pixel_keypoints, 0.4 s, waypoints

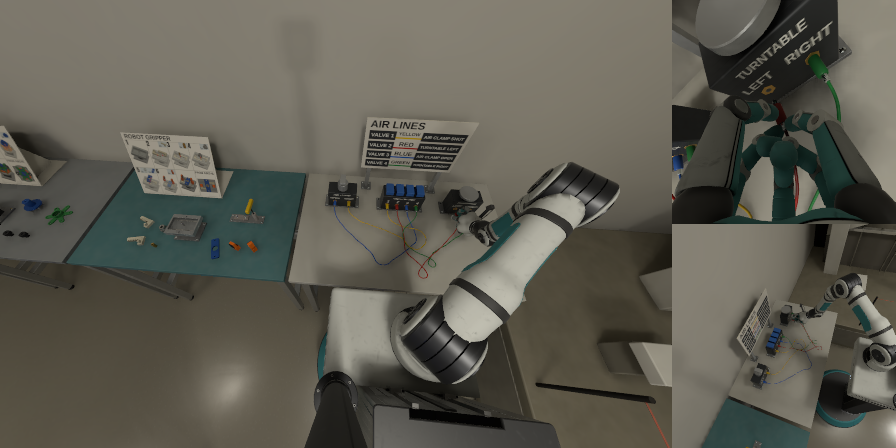R 569 -25 1041, 5 -26 97, -6 96 26, 27, tips 0 -23 145, 11 1 144, -10 -14 110, 13 -19 86, -10 0 144. Base. Camera 940, 0 -51 -86

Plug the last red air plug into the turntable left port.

R636498501622478499620497503t500500500i487501492m497497490r499502507l513501492 B500500500
